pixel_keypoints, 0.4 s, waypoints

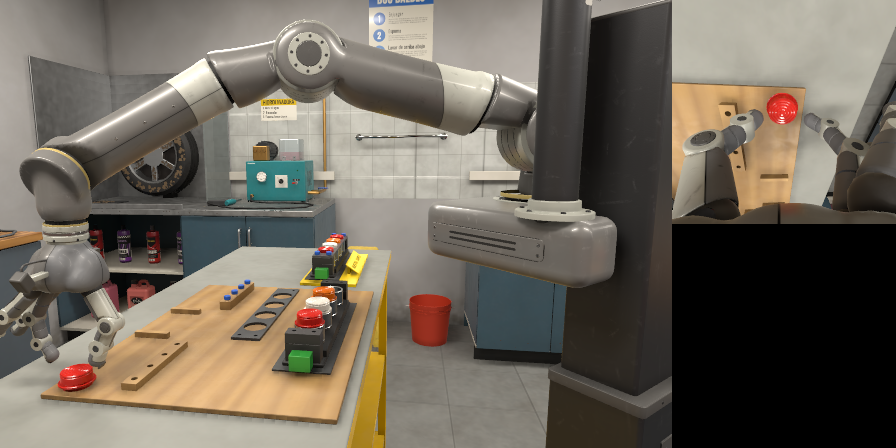R -410 198 723, -4 99 16, -99 -6 15, 56, tips 0 -41 175, 30 124 157, 0 38 178, -30 125 157. Base. Camera 369, -1 -99 -15

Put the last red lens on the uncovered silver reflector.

R236600508260713508221707506t500504500i500500500m500496500r500499501 B500500500
